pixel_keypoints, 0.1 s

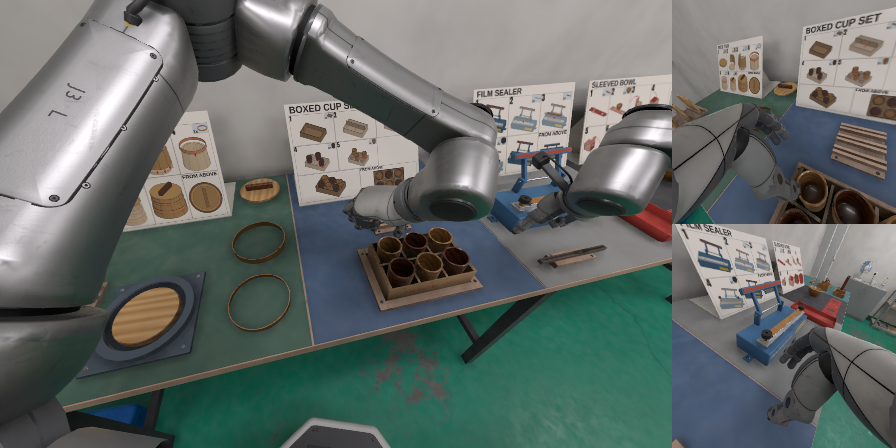R 440 -6 547, -14 47 87, 90 -31 31, 67, tips 12 9 134, 26 93 136, 7 92 135, -11 43 71. L 89 -1 504, 17 46 87, 88 33 -34, 67, tips 12 -9 134, 26 -92 136, 7 -93 135, -11 -43 71. Base. Head 6 43. Camera 497, 0 -72 -69

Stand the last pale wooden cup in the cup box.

R745448500677504498704485502t500500500i500499500m500500501r500500500 L525431448551497456508476462t500500500i500500500m500500500r500500500
